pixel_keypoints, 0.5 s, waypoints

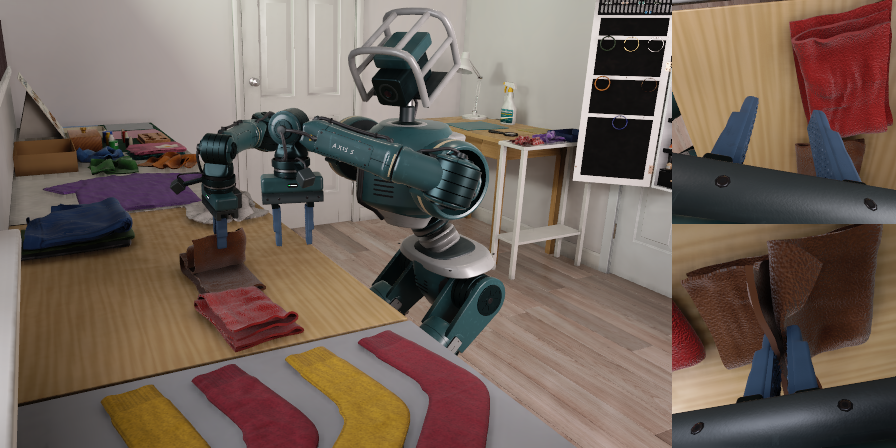R -251 38 1333, -5 92 40, -46 -38 81, 7. L -79 26 1148, 2 96 29, -99 6 -13, 45. Base. Camera 1337, 1 -95 -30

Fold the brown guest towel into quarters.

R388477488390557491388551487 L455426500439521499475518500 B500500500
